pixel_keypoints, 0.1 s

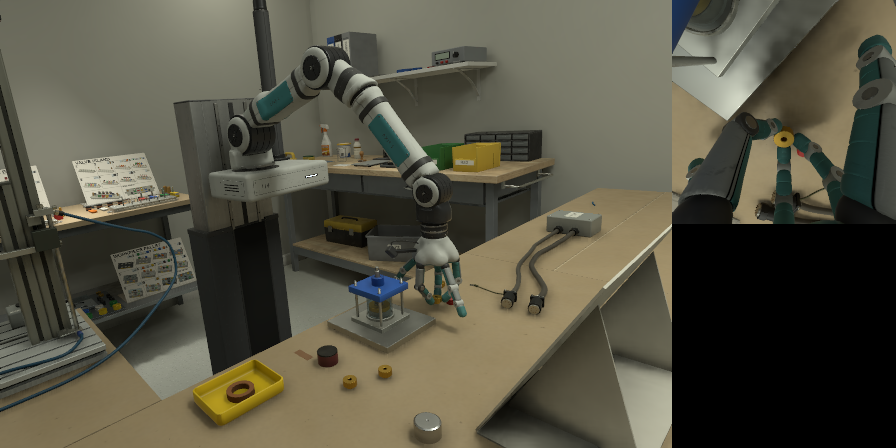R 234 169 1011, 9 97 24, 83 -21 52, 20, tips 0 -17 146, 108 -35 133, 11 15 147, -11 15 147, -107 -35 134. Camera 465, -8 -97 -25

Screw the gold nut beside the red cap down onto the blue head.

R593504490591581492598577486t500509495i494502505m495493496r505494496l506502504
